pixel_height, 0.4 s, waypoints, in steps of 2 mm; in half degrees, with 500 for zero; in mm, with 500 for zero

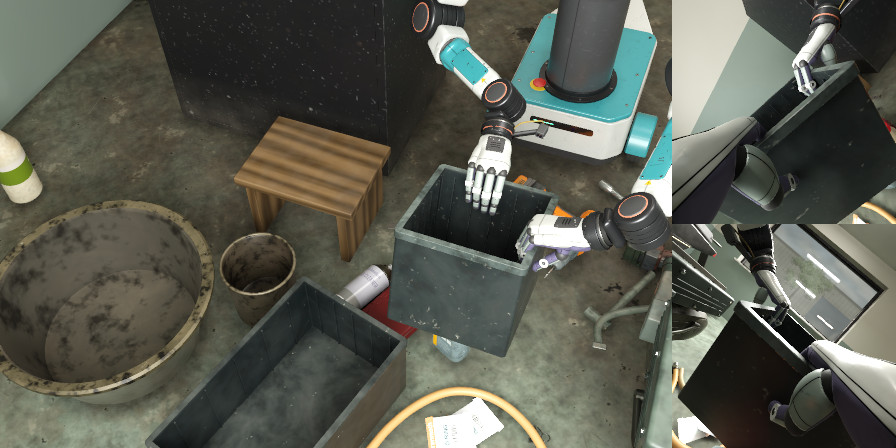R 217 1169 987, -19 81 -55, -20 -58 -79, 18, tips 15 29 122, 21 65 123, 4 59 123, -12 54 120, -28 65 108. L 262 1130 823, -38 92 -11, 81 27 -52, 2, tips 15 -32 122, 22 -50 120, 4 -48 120, -12 -49 119, -27 -59 107. Camera 1583, -6 77 63, 100 7 0

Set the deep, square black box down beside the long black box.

R490204208500500500497t500499500i500498500m500493500r500498500l501492500 L529256229502500504498t505454470i498510496m501514491r500501500l499502500
